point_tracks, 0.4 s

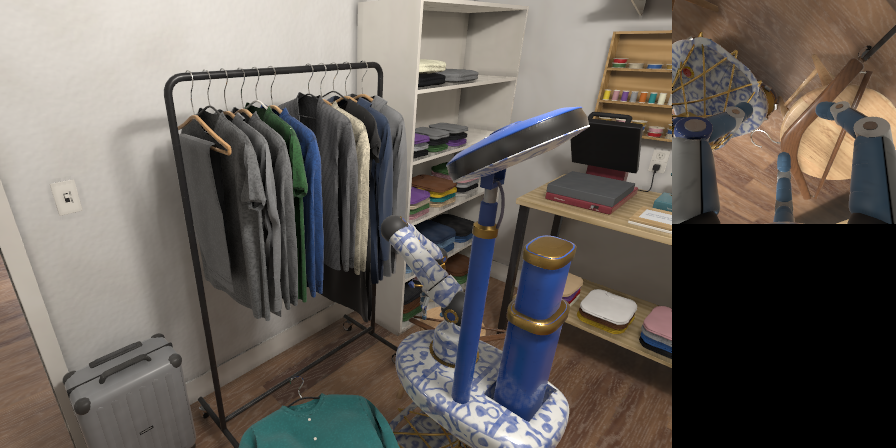R 393 369 1734, -6 95 30, 63 -19 75, 80, tips 0 -48 147, 42 24 146, -42 24 147. Camera 1633, -1 -91 -41
0: (432.7, 285.2, 1.699)
1: (423.3, 315.6, 1.696)
2: (434.2, 307.1, 1.772)
3: (0.000, -0.048, 0.147)
4: (0.042, 0.024, 0.146)
5: (-0.042, 0.024, 0.147)

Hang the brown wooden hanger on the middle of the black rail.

0: (440.8, 287.4, 1.730)
1: (431.5, 316.3, 1.746)
2: (444.1, 306.4, 1.811)
